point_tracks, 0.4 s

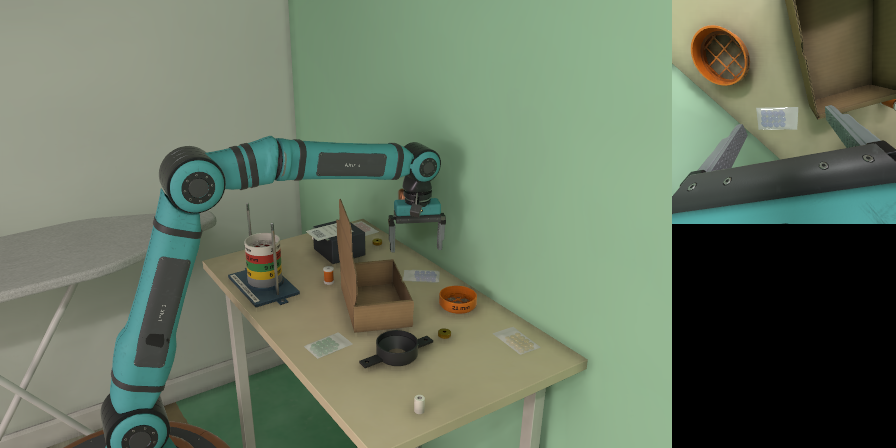R 204 55 1706, 2 91 41, -100 4 -5, 110. Camera 870, -3 -91 -41
0: (416.6, 201.0, 1.657)
1: (440.4, 243.5, 1.710)
2: (389.8, 245.9, 1.703)

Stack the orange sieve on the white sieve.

0: (454.0, 229.4, 1.598)
1: (477.7, 272.5, 1.650)
2: (425.4, 275.2, 1.643)
